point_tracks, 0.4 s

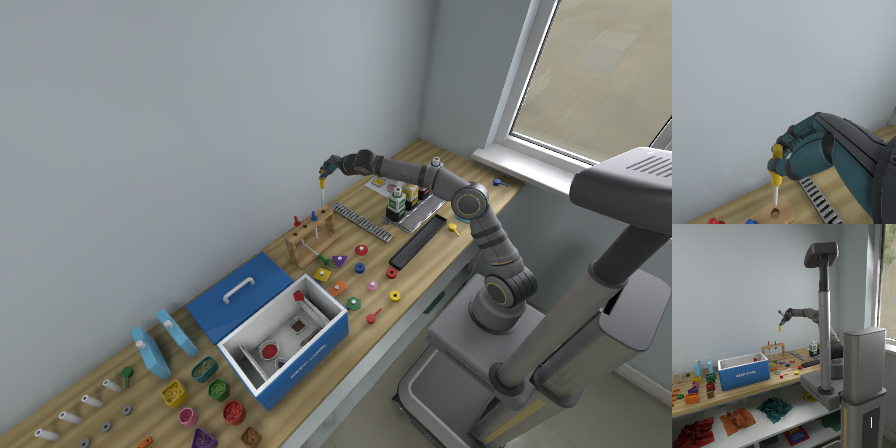R -46 -176 1151, -67 48 56, 3 -74 67, 7, tips 13 28 105, 20 47 105, 6 49 105. Base. Camera 1059, -6 -67 -74
0: (345.7, 151.8, 1.084)
1: (321.8, 175.1, 1.142)
2: (322.2, 170.1, 1.160)
3: (0.013, 0.028, 0.105)
4: (0.020, 0.047, 0.105)
5: (0.006, 0.049, 0.105)
base: (0.000, 0.000, 0.000)

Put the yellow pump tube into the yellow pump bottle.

0: (374.2, 140.3, 1.099)
1: (349.4, 163.0, 1.162)
2: (349.6, 159.5, 1.175)
3: (0.013, 0.033, 0.104)
4: (0.020, 0.046, 0.105)
5: (0.006, 0.047, 0.105)
